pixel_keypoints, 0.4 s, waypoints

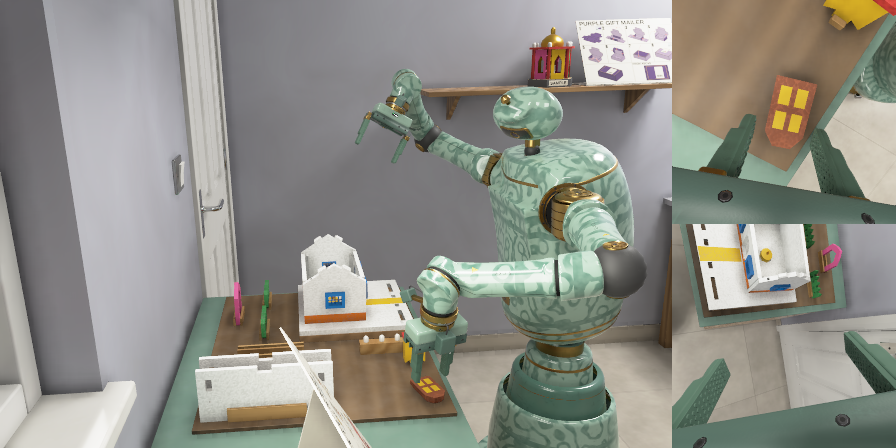R 117 -212 1732, -41 91 -8, -87 -42 -26, 110. L 185 290 1191, -4 90 44, 93 -13 35, 53. Base. Camera 1479, -3 -96 -28

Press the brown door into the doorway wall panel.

R557332500 L599647505608717504575729504 B500500500
